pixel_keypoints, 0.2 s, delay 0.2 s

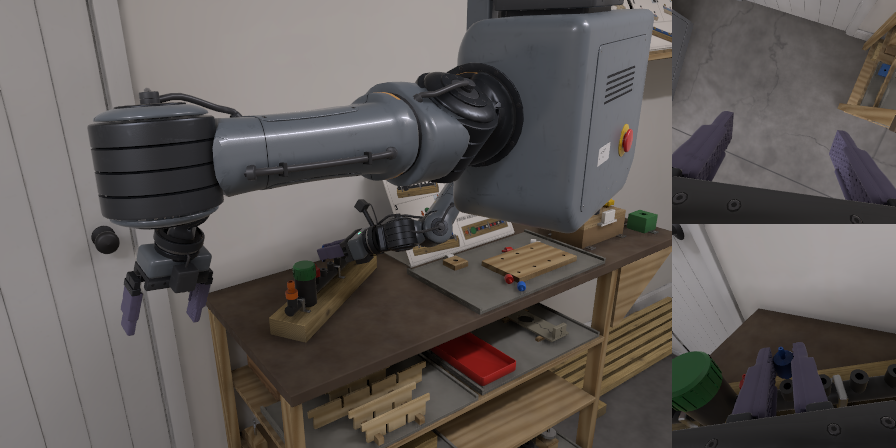R -25 68 1381, -83 21 51, 42 -34 84, 19. L -264 142 852, -29 86 41, 74 -7 67, 94. Base. Camera 692, -5 -93 -36

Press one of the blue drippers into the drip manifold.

R530528501486546503491539497 L341538500 B500500500
